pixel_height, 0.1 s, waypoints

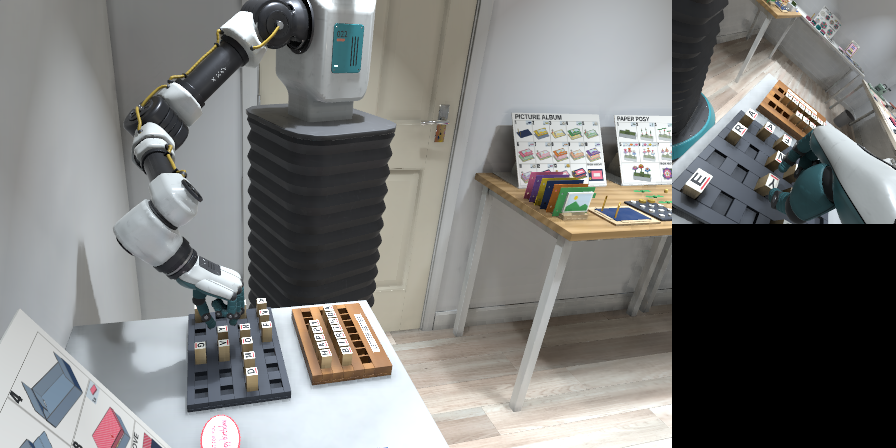R -166 525 715, 4 100 1, 97 -4 26, 11, tips 15 28 124, 15 65 126, 6 43 74, -10 40 66, -22 39 59. Base. Camera 578, 3 41 91, 100 -7 0

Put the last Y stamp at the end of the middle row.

R221325038500500500500t500500500i500500500m500500500r500500501l500500500 B500500500
